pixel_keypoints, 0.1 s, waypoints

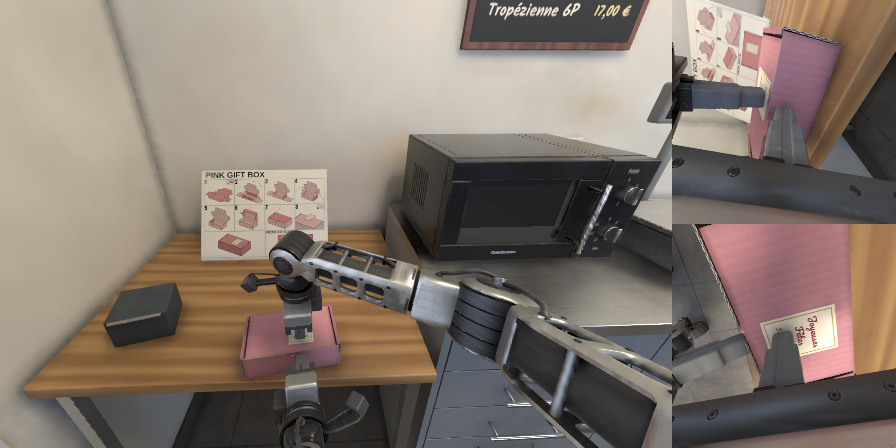R -74 222 561, -2 83 56, -15 -55 82, 0. L -66 267 527, -15 -20 97, 4 98 21, 0. Base. Camera 521, 0 -89 -45

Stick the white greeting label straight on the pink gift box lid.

R460603477464671476463659478 L466785501465710501465697501 B500500500
